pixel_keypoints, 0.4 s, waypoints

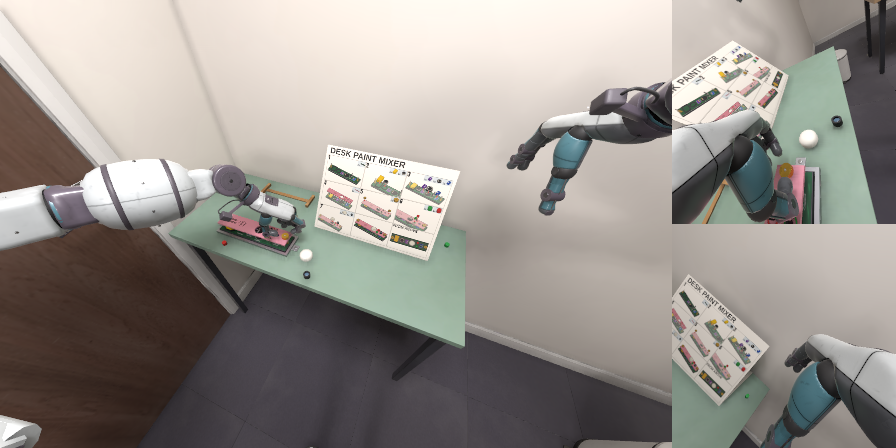R 393 -85 451, 0 67 74, 16 -73 67, 119, tips 21 -14 152, 30 130 154, 6 130 155. L -173 33 754, -1 66 75, -99 12 -11, 23, tips 24 -28 133, 25 -89 135, 9 -55 93. Base. Head 9 48. Camera 645, 0 -67 -74

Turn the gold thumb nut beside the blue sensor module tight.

R740346500 L443480521445518519454516517t500498500i501504499m499500500 B500500500 E500500
